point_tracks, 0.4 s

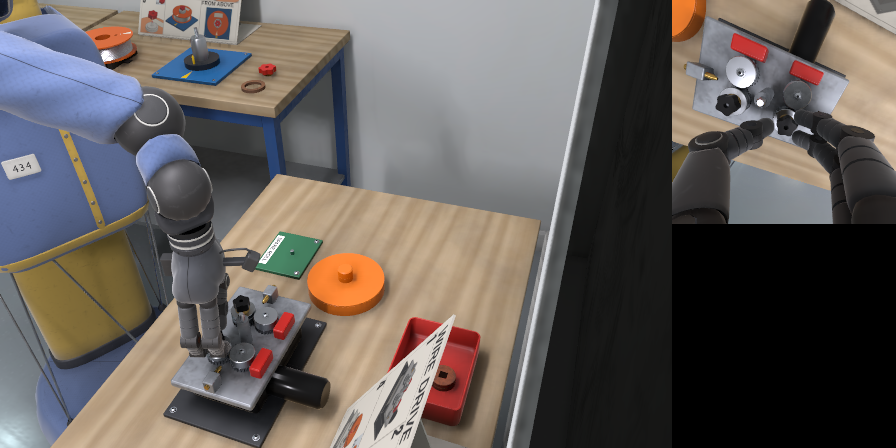R -183 164 932, 5 79 62, -6 62 -78, 24, tips 0 -24 175, 15 22 177, -15 22 177. Base. Camera 809, -6 -79 -61
0: (200.0, 273.0, 0.858)
1: (217.5, 320.6, 0.949)
2: (211.4, 342.4, 0.914)
3: (0.000, -0.024, 0.175)
4: (0.015, 0.022, 0.177)
5: (-0.015, 0.022, 0.177)
base: (0.000, 0.000, 0.000)

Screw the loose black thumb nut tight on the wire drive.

0: (200.3, 272.9, 0.858)
1: (218.2, 318.3, 0.952)
2: (211.0, 344.4, 0.911)
3: (0.000, -0.027, 0.177)
4: (0.015, 0.026, 0.178)
5: (-0.015, 0.026, 0.178)
